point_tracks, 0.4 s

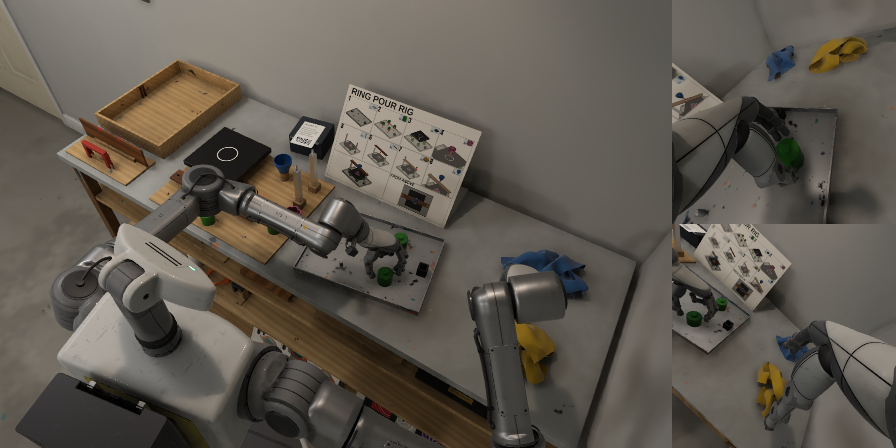R 340 164 1005, 0 64 77, 35 -72 60, 104, tips 9 -10 133, 26 112 135, 7 113 135, -11 43 72. L 131 128 1319, 8 79 61, -96 22 -16, 52, tips 13 -16 134, 25 -85 136, 6 -85 135, -11 -43 71. Base. Camera 2002, 0 -64 -77
0: (519.7, 270.1, 0.913)
1: (498.1, 329.6, 0.968)
2: (507.4, 279.7, 1.042)
3: (0.009, -0.010, 0.133)
4: (0.026, 0.112, 0.135)
5: (0.007, 0.113, 0.135)
6: (-0.011, 0.043, 0.072)
10: (383.4, 236.2, 1.245)
11: (371.3, 274.2, 1.313)
12: (397.1, 267.8, 1.324)
13: (0.013, -0.016, 0.134)
14: (0.025, -0.085, 0.136)
15: (0.006, -0.085, 0.135)
16: (-0.011, -0.043, 0.071)
base: (0.000, 0.000, 0.000)

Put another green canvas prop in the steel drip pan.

0: (519.5, 270.1, 0.912)
1: (497.9, 329.6, 0.967)
2: (507.2, 279.7, 1.041)
10: (364.2, 219.8, 1.231)
11: (353.5, 260.0, 1.297)
12: (379.2, 249.7, 1.319)
13: (0.013, -0.014, 0.134)
14: (0.025, -0.087, 0.136)
15: (0.006, -0.088, 0.135)
